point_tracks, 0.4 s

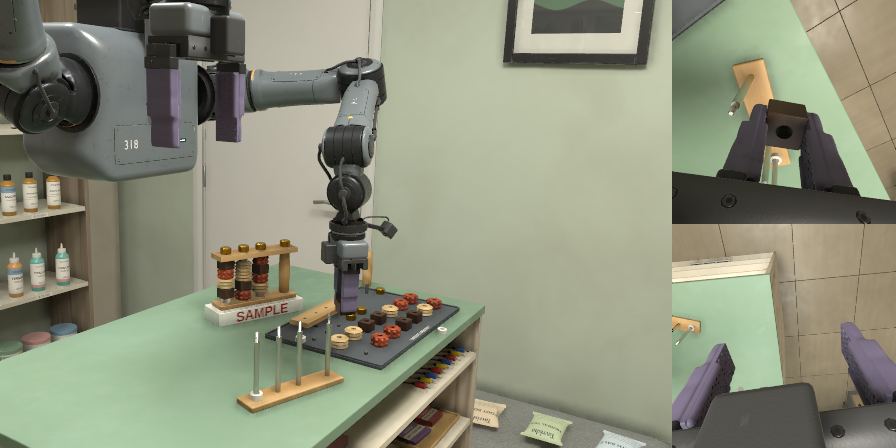R -141 -94 669, -4 98 20, -43 17 -89, 94. L 17 144 1202, -3 98 20, 30 20 -93, 30. Base. Camera 563, 4 -98 -20
0: (197.7, 10.3, 0.644)
1: (230.0, 129.6, 0.719)
2: (161.4, 134.2, 0.618)
10: (346.8, 237.8, 1.178)
11: (348.7, 305.1, 1.179)
12: (340.2, 296.7, 1.225)
base: (0.000, 0.000, 0.000)

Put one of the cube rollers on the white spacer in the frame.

0: (197.6, 10.1, 0.644)
1: (229.9, 129.5, 0.719)
2: (161.3, 134.1, 0.618)
10: (303.7, 237.3, 1.141)
11: (304.5, 304.0, 1.157)
12: (298.6, 300.7, 1.174)
